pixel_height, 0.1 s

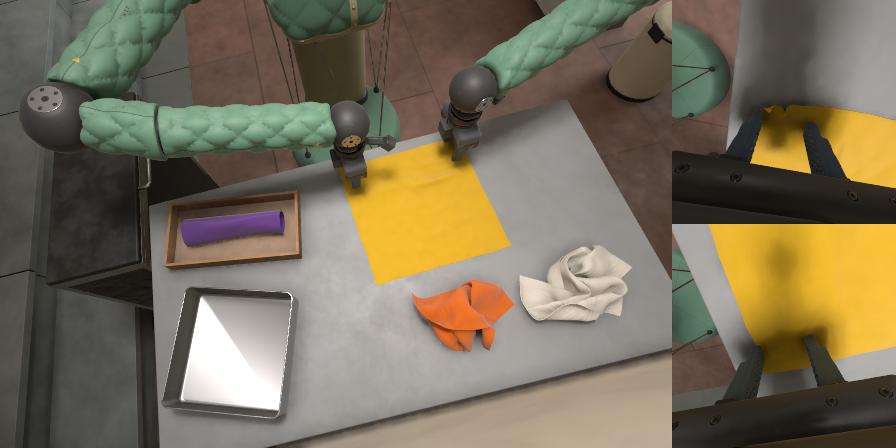R -40 816 437, 0 100 0, 24 0 -97, 48. L 208 816 500, 0 100 0, 24 0 -97, 48. Base. Camera 830, -9 93 35, 99 10 0

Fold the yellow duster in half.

R352174013500500499495 L452147012500500500492 B500500500
